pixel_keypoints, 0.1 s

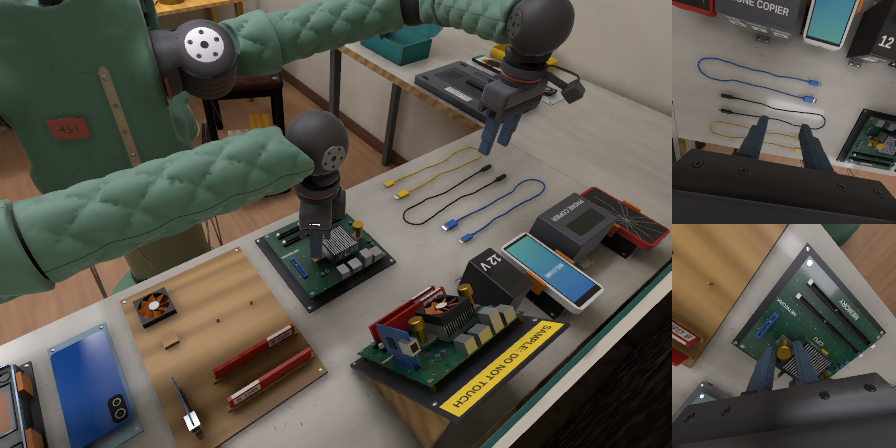R -34 35 694, -4 70 71, 1 -71 70, 26. L 294 -150 739, -4 70 71, -81 40 -43, 44. Camera 583, 3 -70 -71

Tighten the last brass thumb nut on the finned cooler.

R480451502480538510479519494 L680286500645386500667370500
